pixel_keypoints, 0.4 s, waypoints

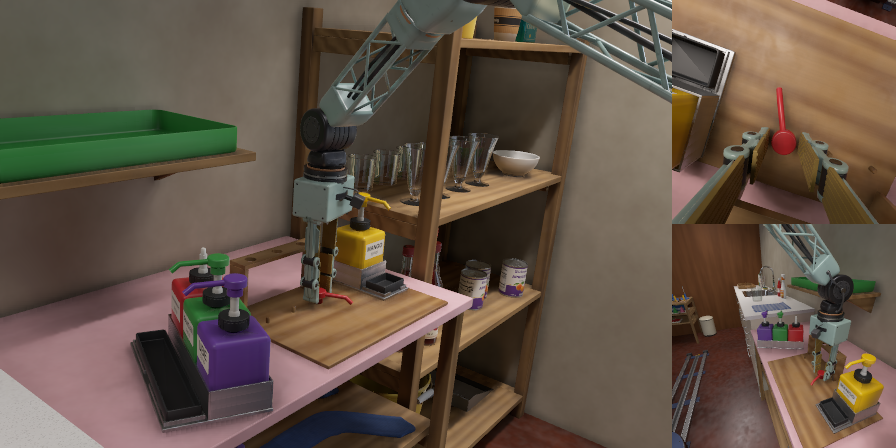R -38 134 1404, -7 95 29, -46 23 -86, 45. Base. Camera 580, 7 -95 -29

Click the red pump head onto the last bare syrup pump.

R485512500483590486479594514 B500500500
